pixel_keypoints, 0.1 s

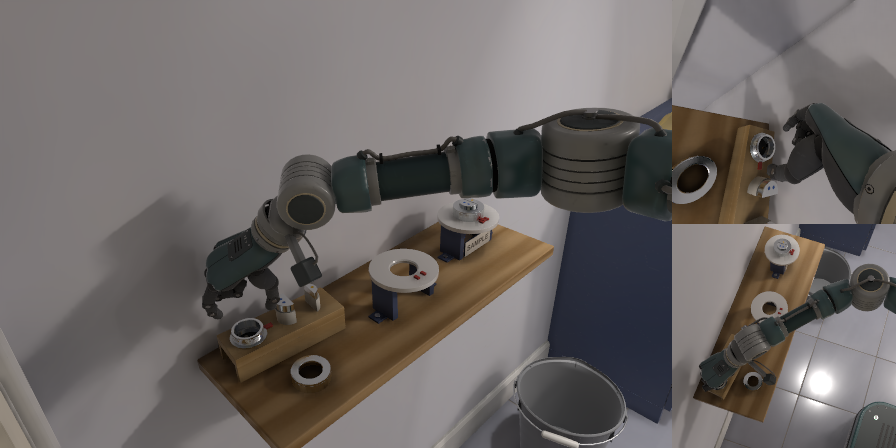R -133 120 751, 0 68 73, -98 15 -13, 40, tips 15 9 124, 15 84 125, 6 44 75, -10 40 66, -21 39 60. Camera 573, -7 -86 -50

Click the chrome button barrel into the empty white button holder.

R398566518430635517389646517t500500500i500500500m500500500r500500500l500501500
